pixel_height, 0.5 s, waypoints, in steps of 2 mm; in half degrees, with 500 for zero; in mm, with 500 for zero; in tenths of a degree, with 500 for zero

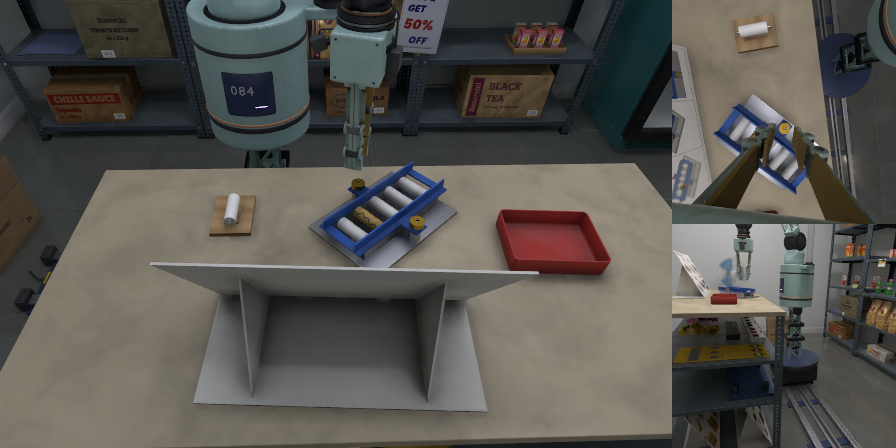R 43 512 705, -2 100 -1, 27 2 96, 35. Base. Camera 1495, 0 71 70, 100 -1 0

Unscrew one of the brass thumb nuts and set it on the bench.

R358176460502500498500 B500500500
